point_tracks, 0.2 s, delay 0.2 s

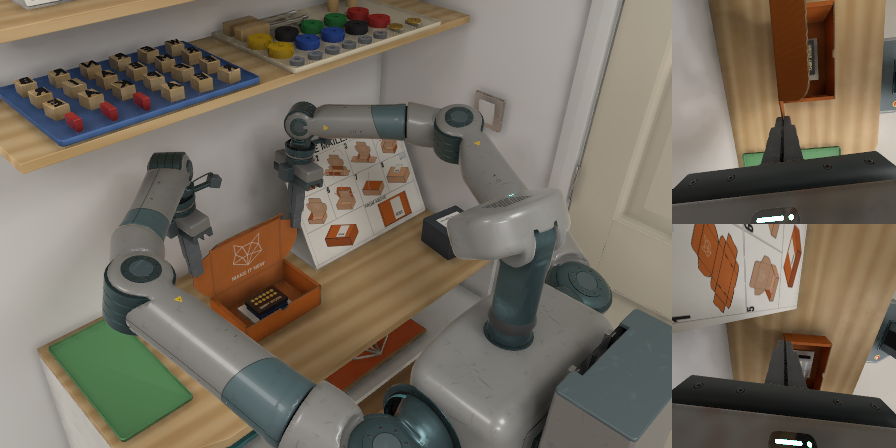R -101 -7 1570, -10 85 52, 63 46 -63, 2. L -303 97 1413, 5 77 64, 73 41 -55, 2. Base. Camera 1055, 2 -82 -57
0: (296.7, 175.8, 1.508)
1: (290.4, 218.1, 1.577)
2: (295.8, 222.2, 1.563)
10: (183.8, 225.4, 1.336)
11: (197.9, 270.3, 1.407)
12: (191.8, 265.8, 1.419)
base: (0.000, 0.000, 0.000)

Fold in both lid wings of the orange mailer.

0: (301.3, 181.3, 1.491)
1: (295.7, 222.4, 1.565)
2: (297.0, 227.2, 1.548)
10: (193.7, 229.3, 1.327)
11: (206.4, 272.3, 1.403)
12: (197.8, 270.5, 1.408)
